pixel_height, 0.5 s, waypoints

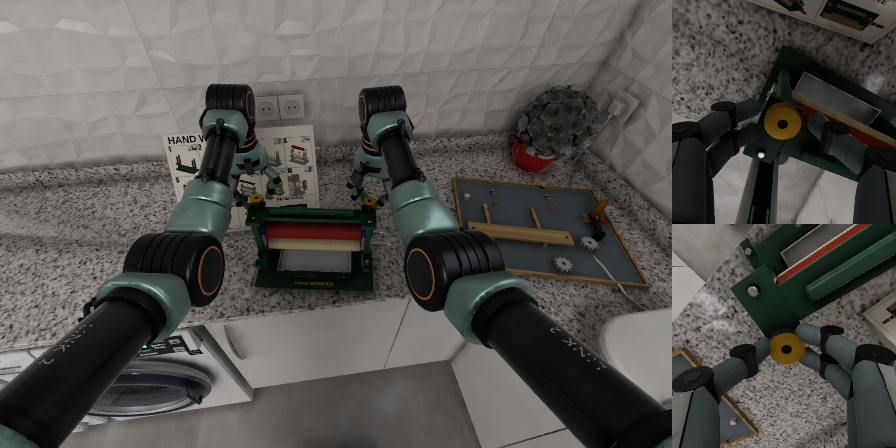R 81 518 525, 0 100 0, -86 0 51, 20, tips 0 -19 145, 12 18 146, -12 19 146. L -189 519 538, 0 100 0, 93 0 36, 39, tips 0 29 145, 12 -27 146, -12 -27 146. Base. Head 0 49. Camera 757, 0 75 66, 100 0 0

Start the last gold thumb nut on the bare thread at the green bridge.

R369199238500623500485t500515494i500491497m500485494 L256196237500500500499t500500500i500500500m500500500 B500500500 E499500
